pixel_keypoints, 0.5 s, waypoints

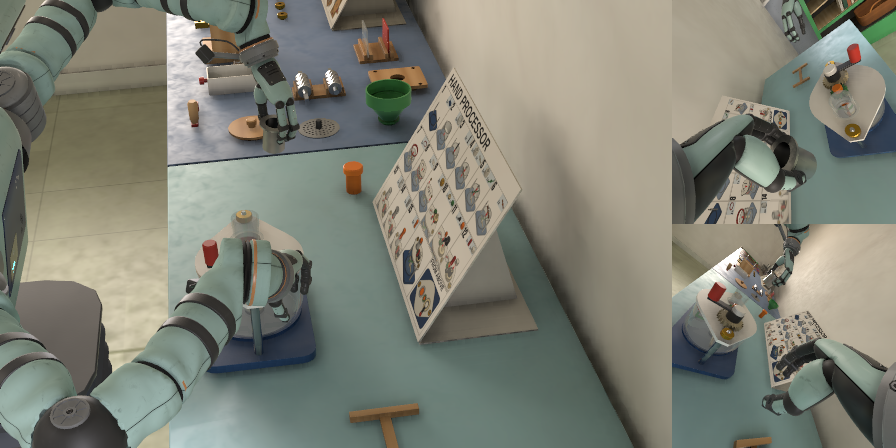R -60 102 1448, 14 67 73, 36 -72 60, 36, tips 12 15 105, 20 63 105, 5 64 106. L -98 -151 1764, -1 79 61, -65 -46 60, 31, tips 13 -15 104, 20 -59 105, 6 -58 106. Base. Camera 1082, -4 -84 -55

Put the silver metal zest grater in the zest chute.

R439525499447639499464588500t500500500i500499500m500500500 L402341444407427448409447449t501487498i499507498m500507498 B500500500
